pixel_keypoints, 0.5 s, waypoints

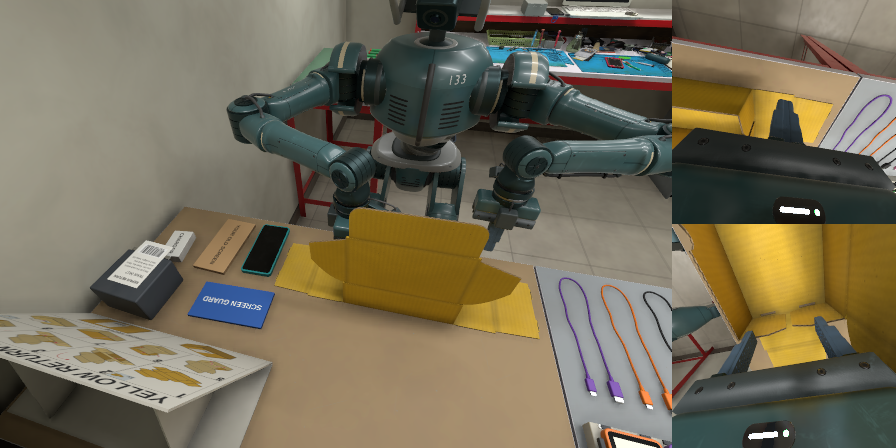R 33 56 676, 3 71 71, -24 69 -68, 81. L 336 44 686, -2 78 62, 95 20 -23, 0. Base. Camera 606, -2 -71 -71

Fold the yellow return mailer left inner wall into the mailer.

R515483518519516519509571514 L728536403707597425692591430 B500500500
